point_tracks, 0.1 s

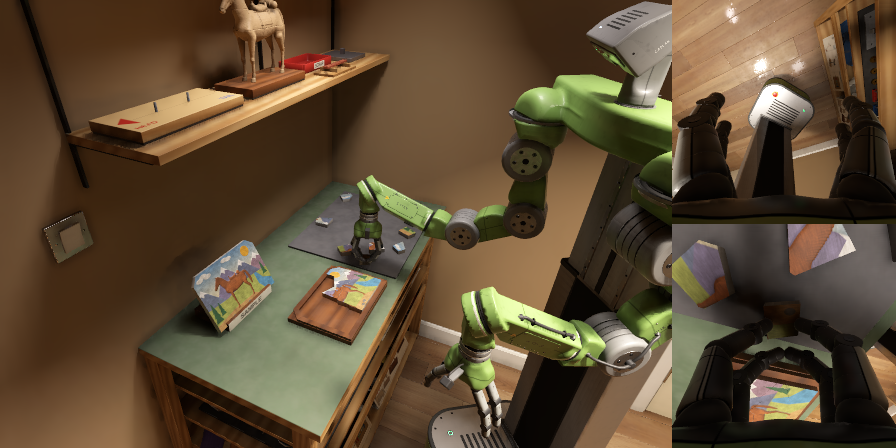R 103 115 1426, -2 88 48, 99 7 -10, 23, tips 19 -19 147, 18 19 147, -18 7 143, -18 -7 143. L 263 373 876, -1 86 52, -63 -41 66, 126, tips 18 74 147, 18 -74 147, -18 -74 147, -18 74 147. Base. Camera 1680, 1 -85 -52
0: (367.1, 225.9, 1.369)
1: (359.0, 256.0, 1.428)
2: (371.4, 257.0, 1.424)
3: (0.019, -0.019, 0.147)
4: (0.018, 0.019, 0.147)
5: (-0.018, 0.007, 0.143)
6: (-0.018, -0.007, 0.143)
10: (470.1, 361.0, 0.814)
11: (432.6, 377.1, 0.925)
12: (489.9, 425.3, 0.828)
13: (0.018, 0.074, 0.147)
14: (0.018, -0.074, 0.147)
15: (-0.018, -0.074, 0.147)
16: (-0.018, 0.074, 0.147)
base: (0.000, 0.000, 0.000)

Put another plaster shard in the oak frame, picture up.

0: (367.1, 225.4, 1.367)
1: (361.1, 255.8, 1.426)
2: (369.3, 256.4, 1.423)
3: (0.019, -0.006, 0.142)
4: (0.018, 0.000, 0.139)
5: (-0.018, 0.002, 0.140)
6: (-0.018, -0.002, 0.140)
10: (470.0, 360.9, 0.814)
11: (432.5, 377.1, 0.925)
12: (489.9, 425.3, 0.828)
